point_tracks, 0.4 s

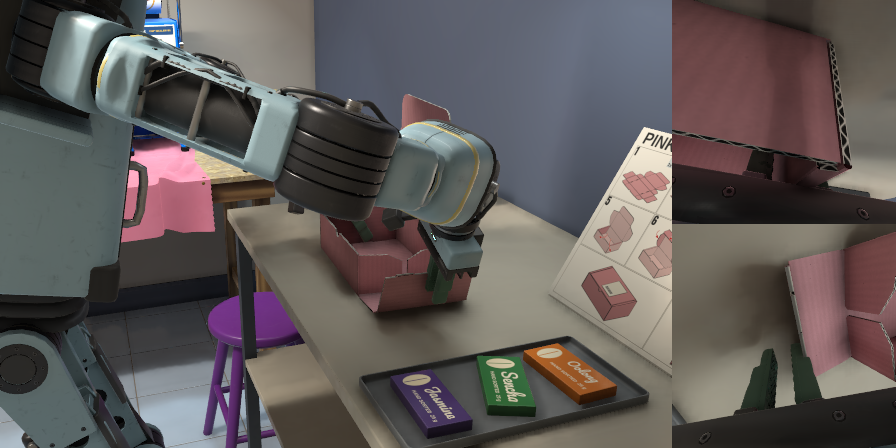R 149 97 1049, -9 77 63, -27 -63 73, 16. L 53 16 1375, 50 76 43, -30 -31 90, 17. Base. Camera 494, -1 -94 -33
0: (450.9, 226.1, 0.974)
1: (440.2, 297.0, 1.036)
2: (431.2, 280.1, 1.063)
10: (331.7, 183.0, 1.323)
11: (359.5, 228.3, 1.391)
12: (365.8, 234.5, 1.358)
base: (0.000, 0.000, 0.000)

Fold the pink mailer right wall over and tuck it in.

0: (448.7, 234.0, 0.985)
1: (436.7, 301.7, 1.052)
2: (428.0, 283.9, 1.077)
10: (331.3, 188.1, 1.326)
11: (359.8, 232.4, 1.394)
12: (366.1, 238.6, 1.362)
